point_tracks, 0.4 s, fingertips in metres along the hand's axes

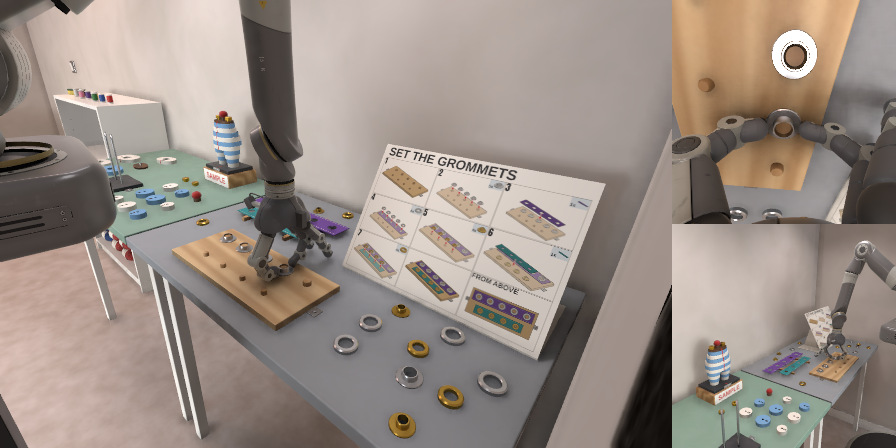R -114 100 783, -1 91 41, 62 -32 72, 34, tips 0 -30 158, 30 116 164, 0 27 160, -30 115 165. Camera 435, 1 -91 -41
0: (280.5, 218.4, 0.733)
1: (274.2, 273.7, 0.763)
2: (291.8, 263.6, 0.802)
3 thumb: (0.000, -0.030, 0.158)
4 index: (0.030, 0.116, 0.164)
5 middle: (0.000, 0.027, 0.160)
6 ring: (-0.030, 0.115, 0.165)

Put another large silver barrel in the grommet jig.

0: (280.4, 214.7, 0.729)
1: (272.8, 271.1, 0.757)
2: (293.0, 259.8, 0.801)
3 thumb: (0.000, -0.033, 0.158)
4 index: (0.030, 0.120, 0.161)
5 middle: (0.000, 0.031, 0.160)
6 ring: (-0.030, 0.119, 0.161)
